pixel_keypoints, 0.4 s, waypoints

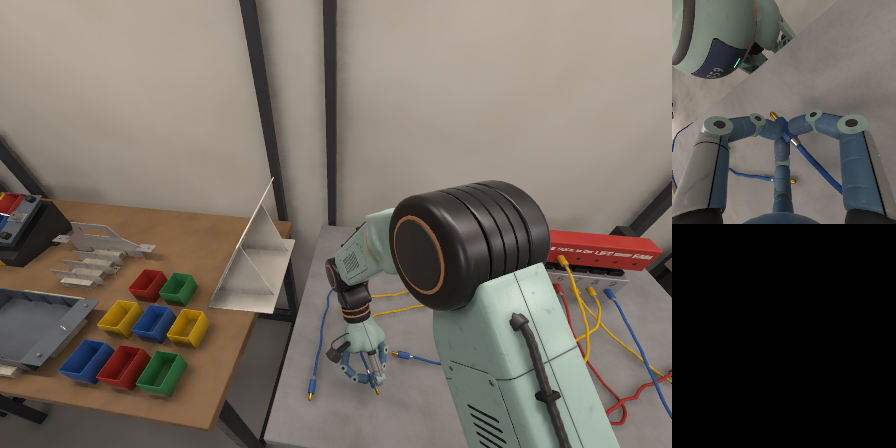R 81 343 596, 23 97 8, -29 -1 96, 11, tips 0 -10 128, 14 6 131, -14 6 132. Base. Camera 1565, 0 -75 -66

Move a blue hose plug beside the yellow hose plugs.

R542653497568719530562715507t500501500i487497491m514497491 B500500500
